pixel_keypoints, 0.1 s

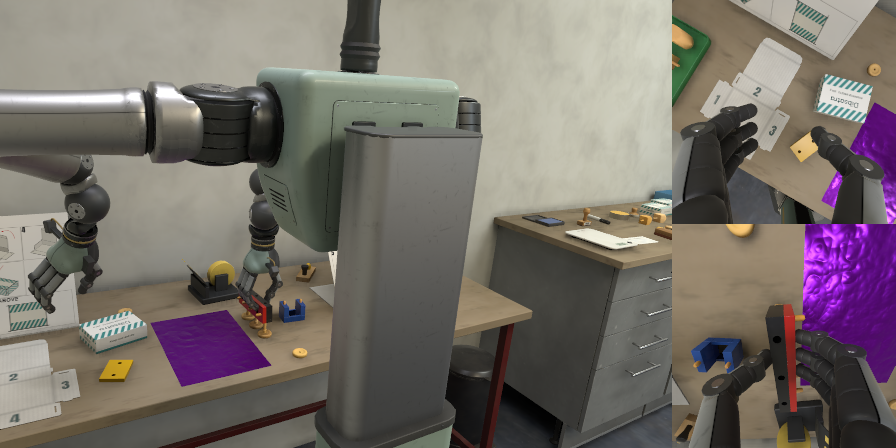R -198 196 1350, -10 95 31, -84 9 -53, 21, tips 0 -20 144, 23 19 146, 0 19 146, -23 19 145. L -559 143 1073, -42 78 46, 55 -18 81, 62, tips 0 41 145, 23 -39 147, 0 -39 147, -23 -38 146. Base. Camera 669, 7 -96 -28

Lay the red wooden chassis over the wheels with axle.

R427549499428611497419613503t500521492i500488495m500490497r500489496 L241536500249592502208611498t500501500i500500500m500500500r500500500 B500500500
